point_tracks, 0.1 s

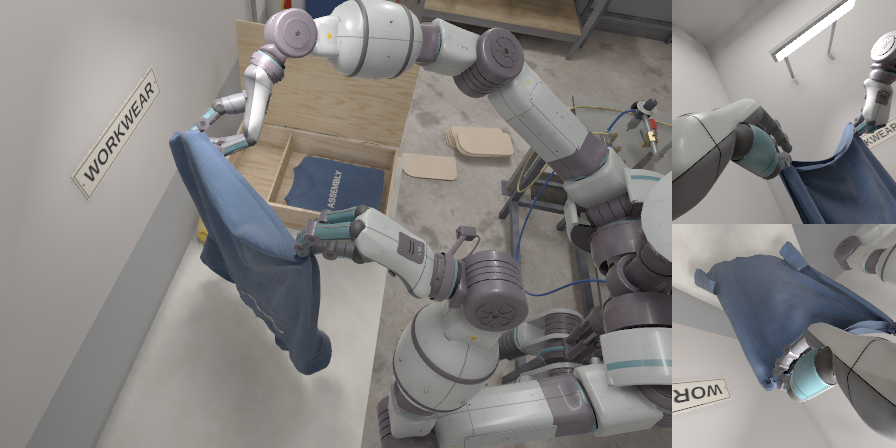R -262 -168 779, -95 30 -5, 29 94 17, 0, tips 23 55 151, 37 66 154, 7 65 153. L -31 31 603, -85 12 51, 47 58 66, 0, tips 23 -53 151, 31 -72 154, 6 -70 153. Base. Camera 2146, 6 -54 -84
0: (256.9, 114.6, 0.785)
1: (193.5, 128.0, 0.777)
2: (197.2, 138.4, 0.780)
3: (0.023, 0.055, 0.151)
4: (0.037, 0.066, 0.154)
5: (0.007, 0.065, 0.153)
10: (389.6, 235.5, 0.542)
11: (317.0, 247.8, 0.610)
12: (310.0, 240.3, 0.596)
13: (0.023, -0.053, 0.151)
14: (0.031, -0.072, 0.154)
15: (0.006, -0.070, 0.153)
base: (0.000, 0.000, 0.000)

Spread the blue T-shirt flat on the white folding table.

0: (254.5, 99.7, 0.771)
1: (189.8, 112.9, 0.762)
2: (193.7, 123.7, 0.766)
3: (0.026, 0.080, 0.138)
4: (0.029, 0.047, 0.145)
5: (0.007, 0.057, 0.148)
10: (399.2, 240.8, 0.546)
11: (328.1, 251.5, 0.618)
12: (321.2, 243.9, 0.605)
13: (0.026, -0.079, 0.138)
14: (0.029, -0.050, 0.145)
15: (0.007, -0.063, 0.150)
